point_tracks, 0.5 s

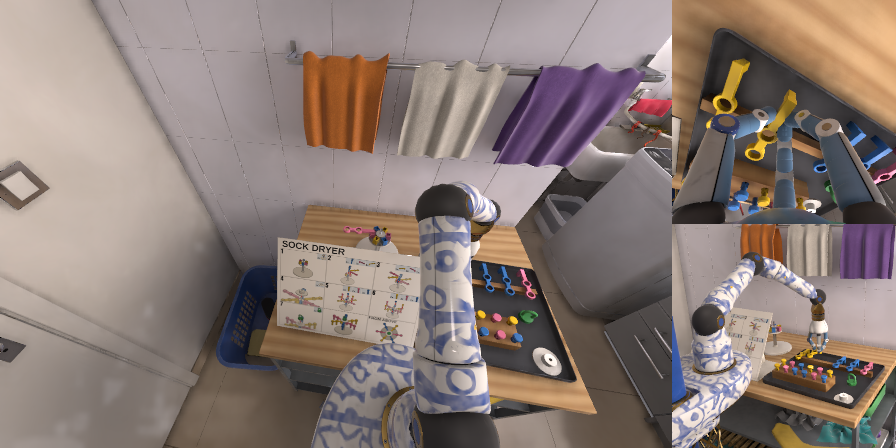R 417 133 873, 0 66 75, 98 14 -13, 6, tips 0 -18 147, 6 4 146, -6 4 146. Base. Camera 797, 0 -67 -74
0: (465.4, 239.6, 0.784)
1: (448.2, 259.7, 0.875)
2: (455.7, 260.9, 0.872)
3: (0.000, -0.018, 0.147)
4: (0.006, 0.004, 0.146)
5: (-0.006, 0.004, 0.146)
base: (0.000, 0.000, 0.000)

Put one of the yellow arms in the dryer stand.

0: (471.6, 230.3, 0.748)
1: (453.4, 252.3, 0.839)
2: (460.4, 253.4, 0.836)
3: (0.000, -0.002, 0.139)
4: (-0.011, -0.006, 0.134)
5: (0.011, -0.006, 0.134)
